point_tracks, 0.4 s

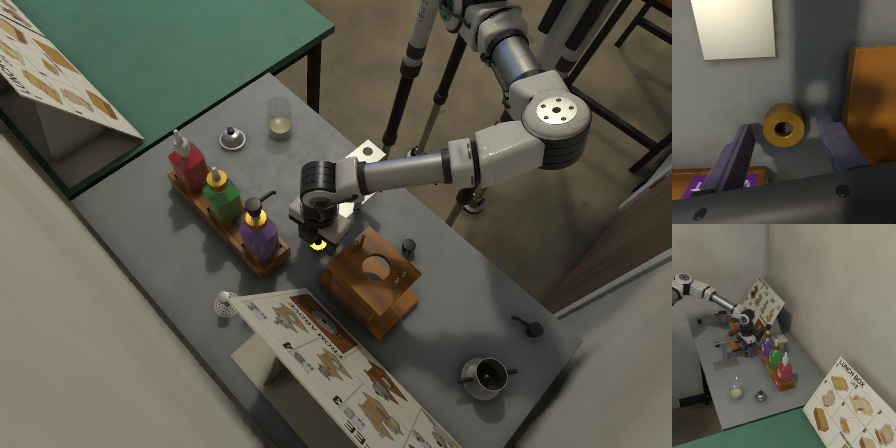R -37 35 959, -5 44 89, 82 53 -22, 58. Base. Camera 899, 6 -45 -89
0: (318.4, 213.0, 0.852)
1: (302.1, 229.8, 0.967)
2: (332.7, 250.1, 0.951)
base: (0.000, 0.000, 0.000)

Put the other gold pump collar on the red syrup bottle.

0: (317.9, 214.8, 0.860)
1: (309.4, 236.5, 0.971)
2: (324.2, 246.3, 0.963)
